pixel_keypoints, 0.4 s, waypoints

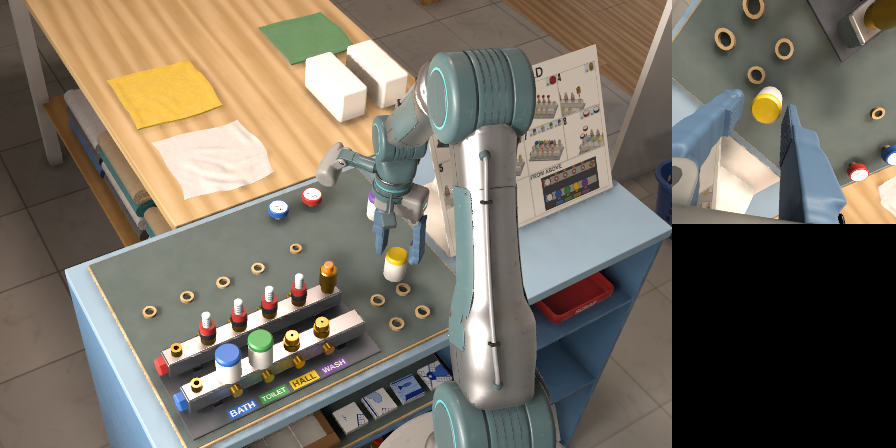R 88 39 1525, -5 71 70, -91 -32 26, 49. Base. Camera 1172, 5 -71 -70

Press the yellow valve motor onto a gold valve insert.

R554476513566557513530538512 B500500500
